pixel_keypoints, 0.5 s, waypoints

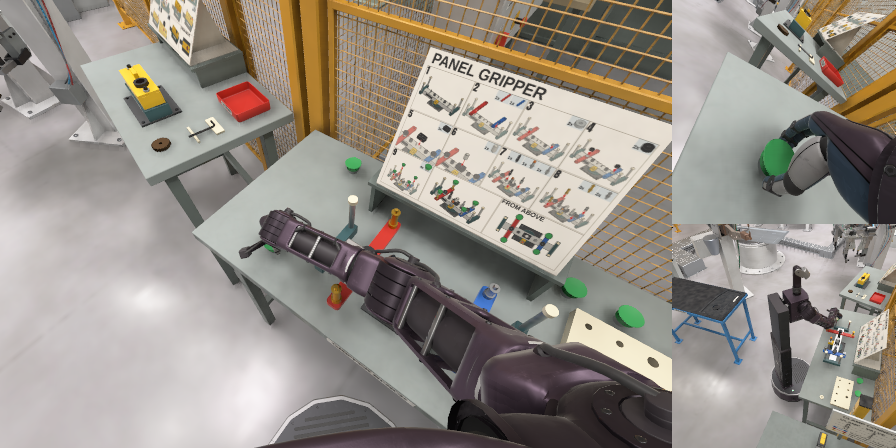R -158 44 785, 0 58 82, -40 -75 53, 39, tips 12 9 105, 20 62 105, 5 61 106, -9 34 55, -18 33 50. Base. Head -8 55. Camera 690, 0 -57 -82

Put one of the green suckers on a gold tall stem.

R425483455438537466432518455t501512499i500494499m500495498r500500496l501500497 B500500500 E501500
